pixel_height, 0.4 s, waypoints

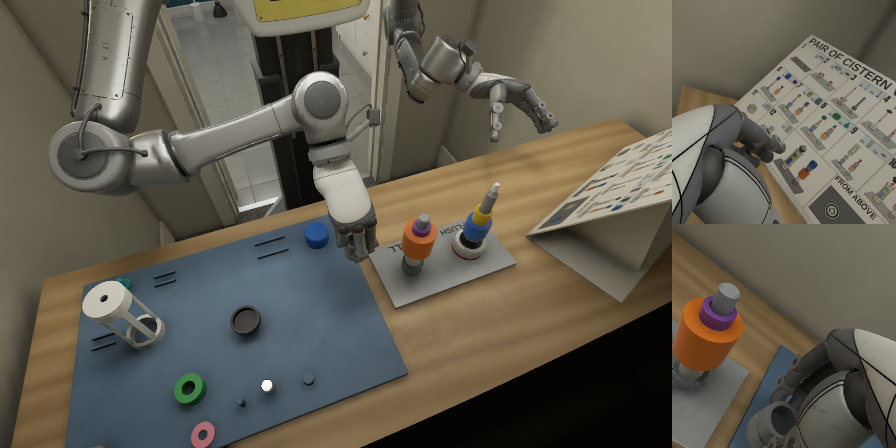R 17 491 345, 0 100 0, 33 0 -94, 27, tips 15 29 134, 26 72 136, 6 73 135, -11 44 63. L 375 467 602, 23 46 -86, -97 0 -26, 104, tips 9 10 133, 25 -112 135, 6 -113 135, -11 -113 131. Base. Camera 600, -3 79 61, 100 3 0

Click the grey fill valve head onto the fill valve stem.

R397204204500498500485t502531489i498484495m500484494r500503497 L522128133500500500500i500500500m500500500 B500500500
